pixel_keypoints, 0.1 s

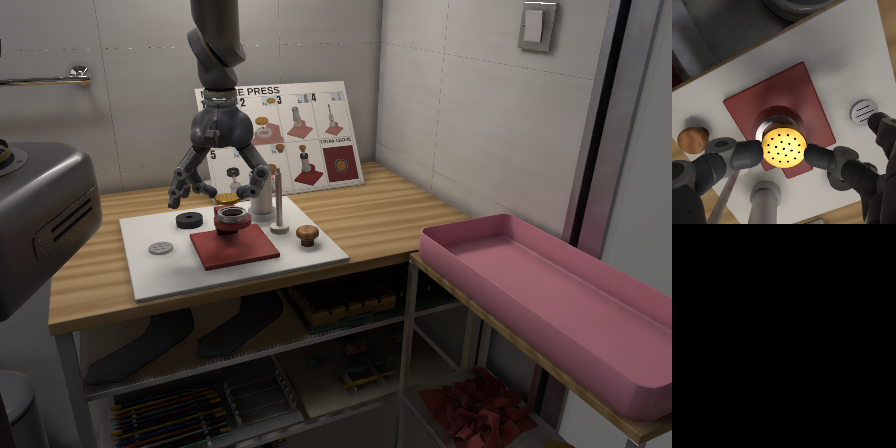R -212 -54 1027, -2 92 39, -100 -5 5, 38, tips 0 -32 158, 30 94 176, 0 29 160, -30 95 176. Base. Camera 497, 2 -92 -40

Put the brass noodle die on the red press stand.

R391368508405458509384457508t500506498m500493497r500500500 B500500500
